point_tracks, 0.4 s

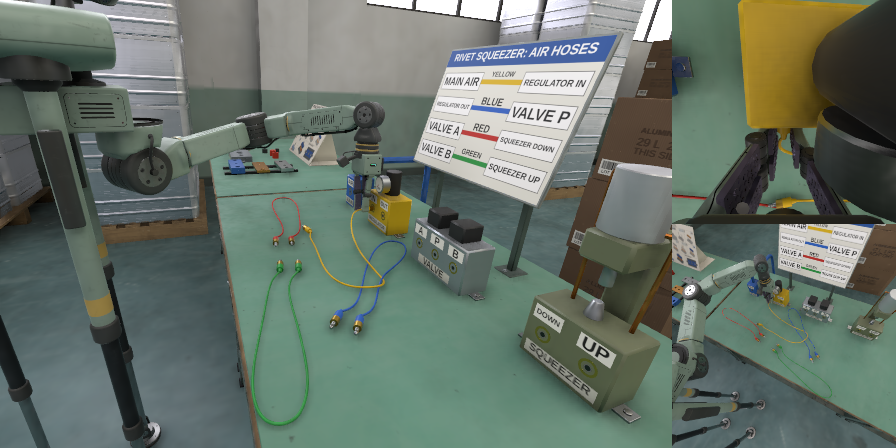R 79 -55 983, -4 95 31, 37 31 -88, 13. Base. Camera 382, 4 -92 -38
0: (365.2, 161.8, 0.945)
1: (359.9, 202.4, 0.997)
2: (365.0, 205.4, 0.968)
base: (0.000, 0.000, 0.000)

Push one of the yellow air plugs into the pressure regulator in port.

0: (364.5, 161.8, 0.945)
1: (360.5, 203.0, 0.992)
2: (363.7, 204.8, 0.974)
